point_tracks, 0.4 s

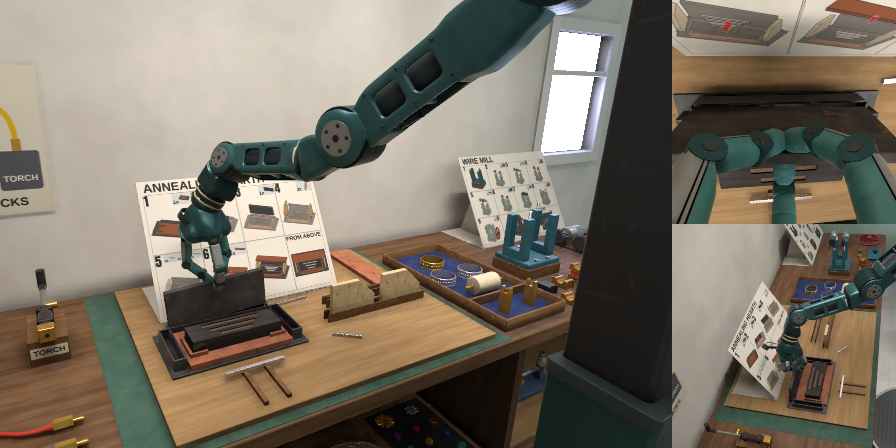R -242 112 973, 8 95 31, 100 -9 2, 5, tips 0 -6 148, 6 4 149, -17 10 152. Base. Camera 1320, 3 -95 -30
0: (203.2, 222.0, 0.937)
1: (206.7, 279.9, 0.973)
2: (219.4, 278.8, 0.974)
3: (0.000, -0.006, 0.148)
4: (0.006, 0.004, 0.149)
5: (-0.017, 0.010, 0.152)
base: (0.000, 0.000, 0.000)

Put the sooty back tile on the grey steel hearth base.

0: (209.2, 228.8, 0.951)
1: (208.1, 286.6, 0.983)
2: (224.1, 285.7, 0.984)
3: (0.000, 0.009, 0.138)
4: (-0.015, -0.009, 0.130)
5: (0.015, -0.008, 0.129)
